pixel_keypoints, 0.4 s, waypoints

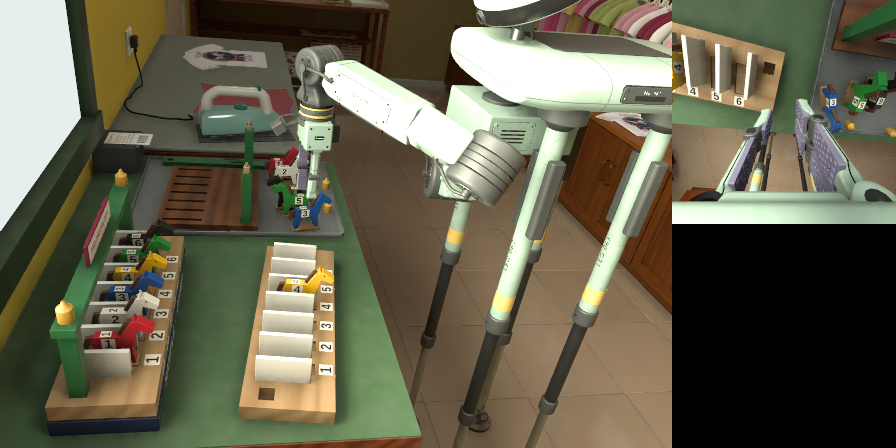R -53 -79 1137, -10 86 50, -24 -51 83, 30. Base. Camera 1524, 10 -86 -50

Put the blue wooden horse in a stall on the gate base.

R473359608472440606465425601 B500500500
